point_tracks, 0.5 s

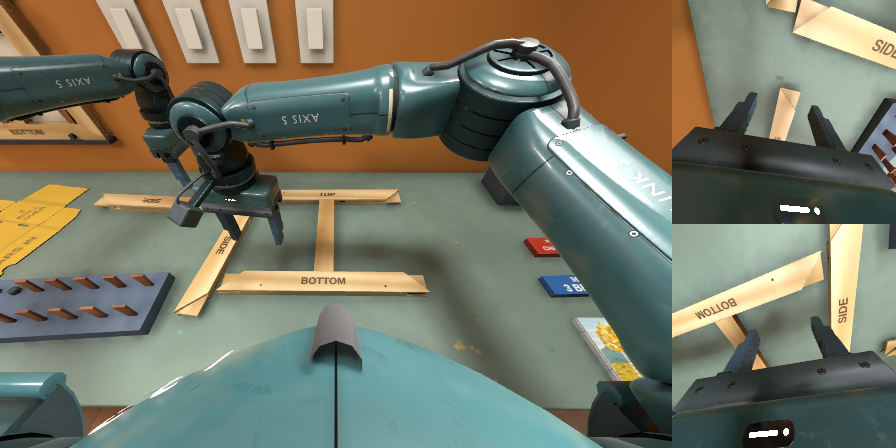R -144 20 408, 0 67 74, -99 -9 9, 72. L -337 -121 540, 0 68 73, -7 73 -68, 72. Base. Head 0 47. Camera 1216, 0 -68 -73
0: (233.8, 180.4, 0.320)
1: (280.4, 236.2, 0.405)
2: (232.1, 231.4, 0.412)
10: (167.8, 122.5, 0.452)
11: (185.3, 184.4, 0.509)
12: (204.0, 162.2, 0.571)
base: (0.000, 0.000, 0.000)
head: (0.000, 0.822)

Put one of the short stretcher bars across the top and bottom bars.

0: (233.4, 180.4, 0.320)
1: (280.2, 236.3, 0.405)
2: (231.9, 231.5, 0.413)
10: (167.5, 122.6, 0.452)
11: (185.1, 184.5, 0.509)
12: (203.8, 162.3, 0.572)
base: (0.000, 0.074, -0.003)
